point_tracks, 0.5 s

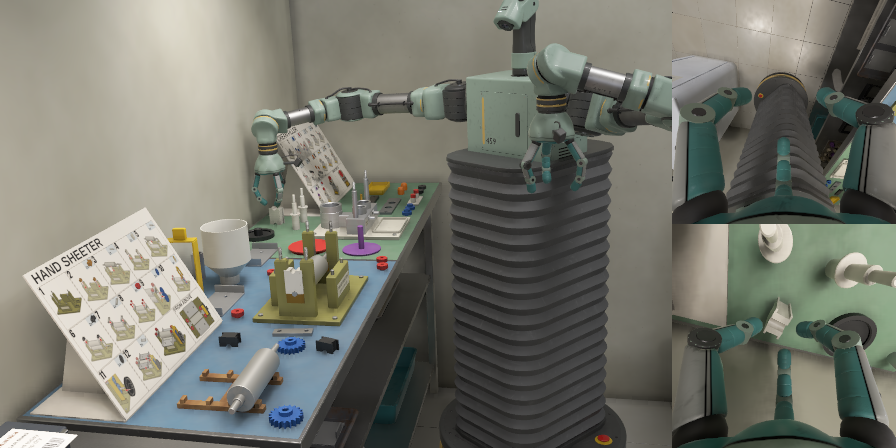R -197 -74 2405, 7 96 28, -47 28 -84, 41, tips 0 -36 146, 21 12 147, -21 13 146. L 449 -87 1608, 8 96 28, -90 19 -39, 82, tips 0 49 147, 42 -24 147, -42 -25 147. Base. Camera 669, -7 -96 -28
0: (268.2, 161.7, 2.372)
1: (277.0, 196.9, 2.431)
2: (266.6, 201.8, 2.380)
3: (0.000, -0.036, 0.146)
4: (0.021, 0.012, 0.147)
5: (-0.021, 0.013, 0.146)
10: (550.3, 124.4, 1.574)
11: (530.6, 185.4, 1.588)
12: (569.1, 177.3, 1.628)
13: (0.000, 0.049, 0.147)
14: (0.042, -0.024, 0.147)
15: (-0.042, -0.025, 0.147)
base: (0.000, 0.000, 0.000)

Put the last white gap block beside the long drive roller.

0: (269.8, 172.2, 2.381)
1: (278.5, 207.0, 2.440)
2: (268.3, 212.1, 2.389)
5: (-0.022, 0.013, 0.146)
10: (550.2, 124.4, 1.574)
11: (530.4, 185.5, 1.588)
12: (569.0, 177.4, 1.628)
